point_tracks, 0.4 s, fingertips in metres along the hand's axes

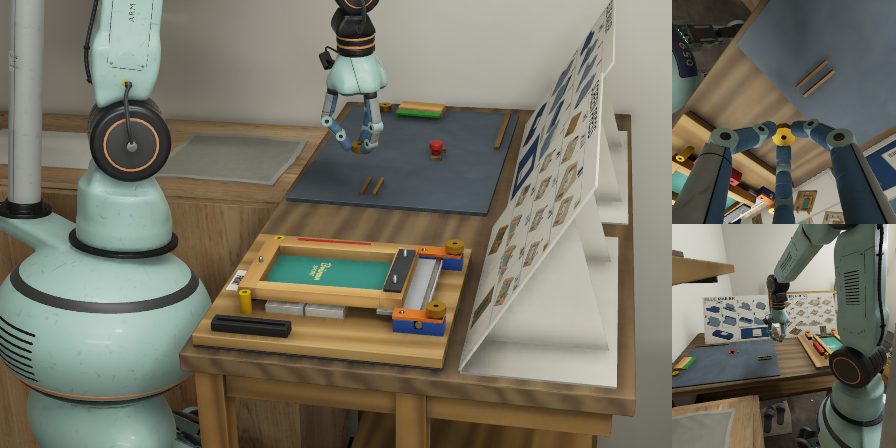R 37 -132 1800, 4 90 43, 100 -6 3, 20, tips 0 -18 146, 15 8 146, -16 9 146. Base. Camera 766, -3 -91 -42
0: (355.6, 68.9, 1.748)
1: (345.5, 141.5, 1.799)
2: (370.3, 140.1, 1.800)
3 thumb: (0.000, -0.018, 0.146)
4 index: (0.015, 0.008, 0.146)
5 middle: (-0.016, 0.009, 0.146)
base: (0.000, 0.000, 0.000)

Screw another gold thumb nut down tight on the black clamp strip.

0: (366.5, 92.1, 1.646)
1: (360.9, 169.4, 1.692)
2: (375.7, 166.3, 1.701)
3 thumb: (0.000, -0.006, 0.141)
4 index: (-0.001, 0.000, 0.137)
5 middle: (0.000, 0.000, 0.137)
